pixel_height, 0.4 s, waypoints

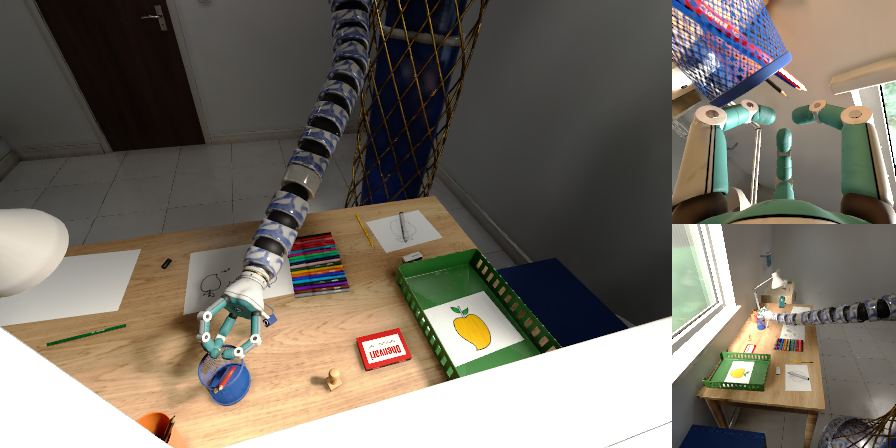R -193 537 232, -24 9 -97, 47 -86 -20, 22, tips 0 -19 133, 16 9 133, -16 9 133. Camera 686, 3 68 74, 100 -4 0

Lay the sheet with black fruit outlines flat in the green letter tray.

R236293194500500500501t500499500i500500500m500500500
